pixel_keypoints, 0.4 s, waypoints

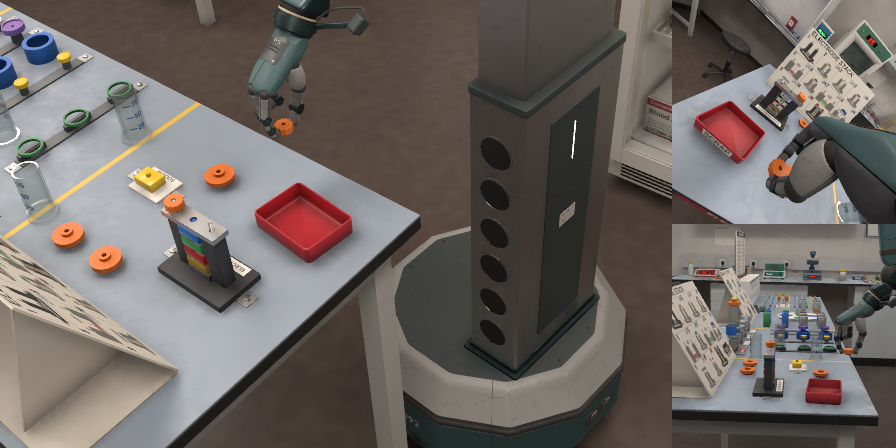R -77 -145 1404, 10 72 69, -73 53 -44, 12, tips 15 28 124, 16 64 125, 7 45 62. Base. Camera 1826, -10 -72 -69

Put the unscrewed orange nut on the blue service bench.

R443314542459404538449413542t501510498i500491498m500500500 B500500500
